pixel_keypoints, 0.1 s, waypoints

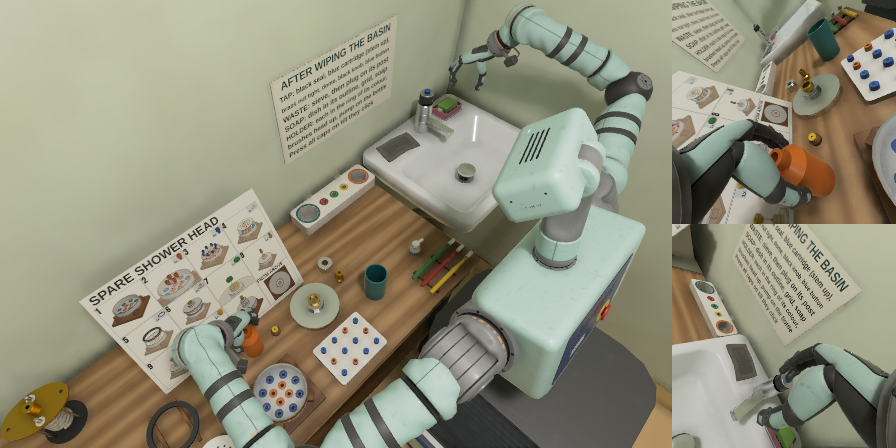R 352 -381 1090, 3 60 80, -89 -34 29, 52, tips 12 7 105, 17 71 106, 3 71 105. L -205 258 928, 4 60 80, -28 77 -57, 58, tips 13 -5 105, 20 -75 106, 5 -76 106. Base. Camera 968, -4 -60 -80

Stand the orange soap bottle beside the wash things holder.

R638226500642295499614284501t501500500i500500500m500500500 L399633507406686510416647502t500493500i500506500m500508500 B500499500
